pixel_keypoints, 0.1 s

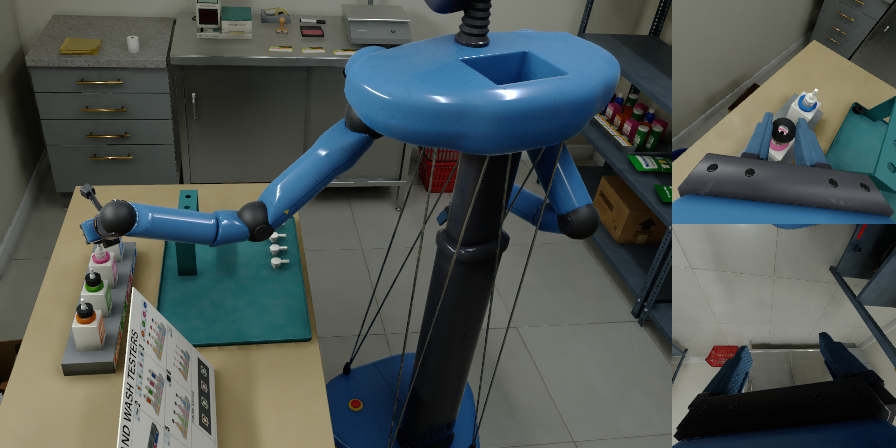R 374 -23 2044, -28 41 87, -90 20 -39, 94. L -577 22 1561, -51 15 85, 79 -32 53, 32. Base. Camera 1160, 7 -81 -58

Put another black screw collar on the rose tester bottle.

R634463500 L272504503266514497258517508 B500500500
